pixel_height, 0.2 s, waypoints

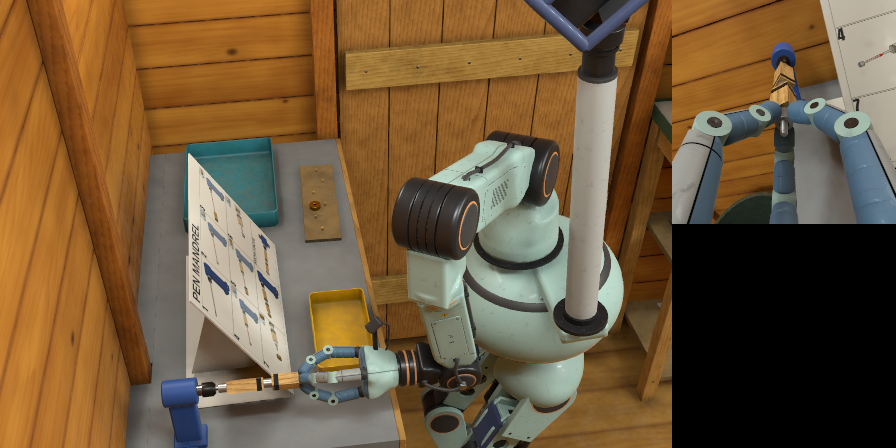R -79 1092 942, -99 -1 -11, -8 71 70, 8, tips 0 -11 146, 10 6 146, -12 7 146. Base. Camera 1219, -2 63 78, 100 3 0

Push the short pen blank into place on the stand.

R303377126500500500492t499511495i486493492m517490489 B500500500
